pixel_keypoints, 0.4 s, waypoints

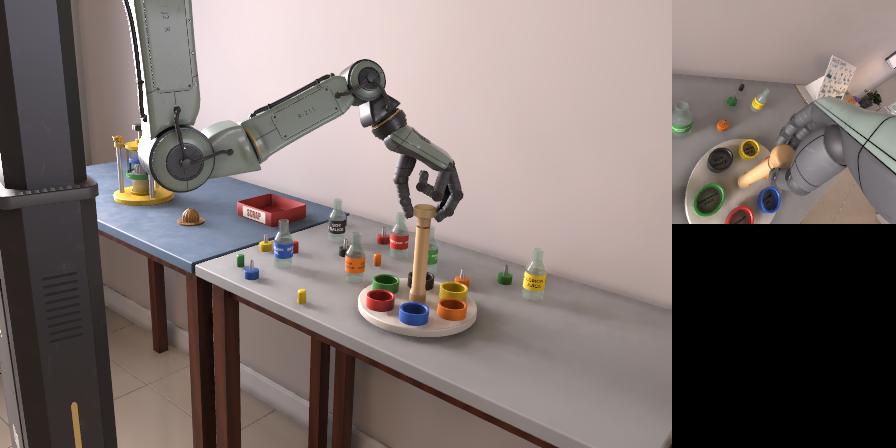R 162 -27 1195, -2 95 32, 100 4 -7, 34, tips 19 31 149, 31 84 150, 8 85 150, -13 52 68. Base. Camera 561, 4 -95 -32

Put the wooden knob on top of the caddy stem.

R591382503577473510595480494t502506499i500496499m499495499r500500501 B500500500
